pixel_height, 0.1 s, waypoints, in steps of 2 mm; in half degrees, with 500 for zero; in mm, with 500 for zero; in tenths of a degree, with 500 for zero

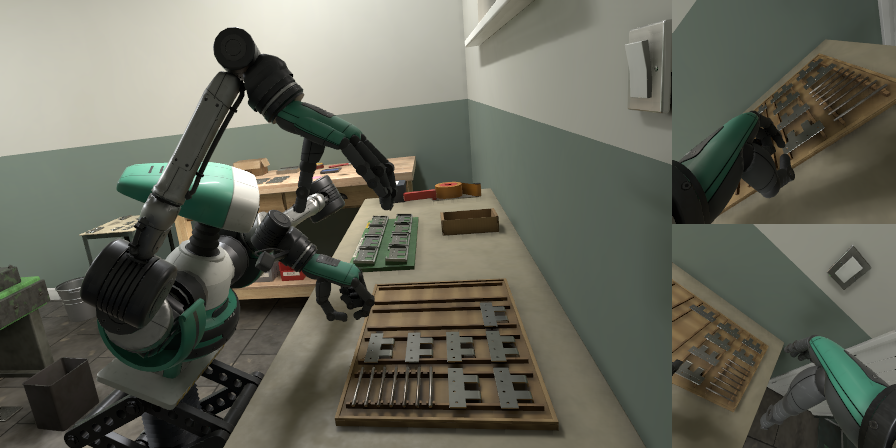R -7 130 624, -1 100 0, 98 1 -20, 96, tips 15 -12 123, 21 106 124, 4 106 125, -13 107 122, -28 104 102. L -20 394 817, 16 99 -3, -96 16 22, 3, tips 17 -34 106, 18 -60 108, 6 -44 74, -10 -40 66, -22 -39 60. Base. Camera 1304, -3 25 97, 99 13 0

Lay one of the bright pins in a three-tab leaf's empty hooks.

R341200587500500499500 L343336448498501498501t500500500i500500500m500501500r500500500l500500499 B500500500
